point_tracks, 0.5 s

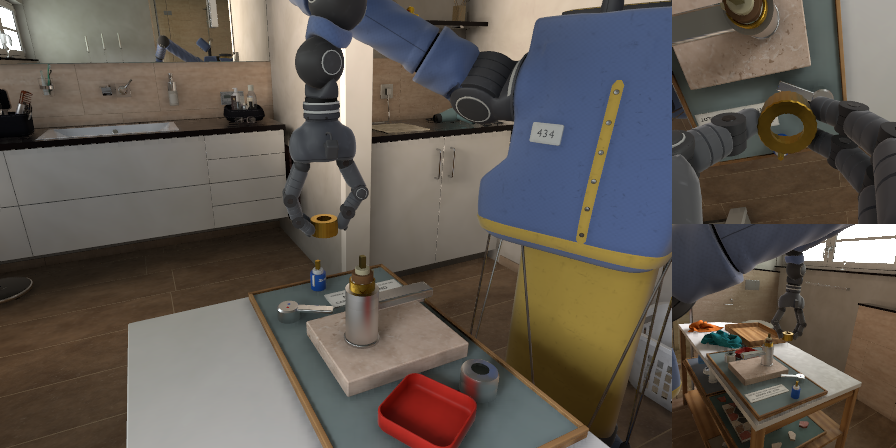R -19 -6 762, 2 93 36, -99 8 -14, 38, tips 0 -30 176, 15 31 177, -15 30 177. Camera 1231, -1 -94 -35
0: (322.1, 152.7, 0.720)
1: (340.4, 218.2, 0.766)
2: (308.3, 220.8, 0.758)
3: (0.000, -0.030, 0.176)
4: (0.015, 0.031, 0.177)
5: (-0.015, 0.030, 0.177)

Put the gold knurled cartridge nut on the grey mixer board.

0: (298.7, 185.1, 0.811)
1: (312.3, 243.2, 0.852)
2: (291.0, 243.0, 0.855)
3: (0.000, 0.001, 0.162)
4: (0.015, 0.005, 0.168)
5: (-0.015, 0.005, 0.169)
